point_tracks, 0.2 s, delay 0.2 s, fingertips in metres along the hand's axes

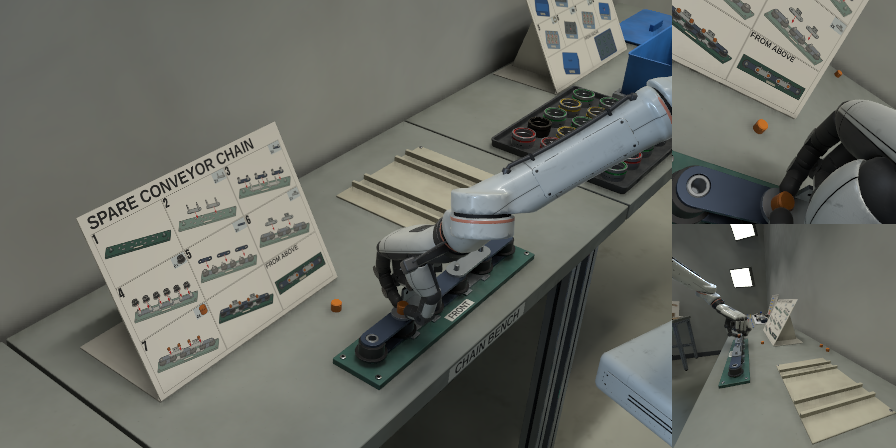R 111 141 1478, 0 83 56, -55 -47 69, 4, tips 24 48 155, 25 83 157, 9 63 89, -14 60 80, -31 59 72. Base. Camera 968, 3 -84 -54
0: (406.5, 250.1, 1.411)
1: (407.7, 314.1, 1.470)
2: (398.9, 306.3, 1.486)
3 thumb: (0.024, 0.048, 0.155)
4 index: (0.025, 0.083, 0.157)
5 middle: (0.009, 0.063, 0.089)
6 ring: (-0.014, 0.060, 0.080)
7 little: (-0.031, 0.059, 0.072)
base: (0.000, 0.000, 0.000)

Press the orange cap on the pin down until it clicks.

0: (406.6, 250.9, 1.412)
1: (409.9, 316.8, 1.467)
2: (397.0, 305.2, 1.491)
3 thumb: (0.025, 0.039, 0.155)
4 index: (0.024, 0.093, 0.156)
5 middle: (0.009, 0.061, 0.097)
6 ring: (-0.014, 0.058, 0.085)
7 little: (-0.031, 0.057, 0.075)
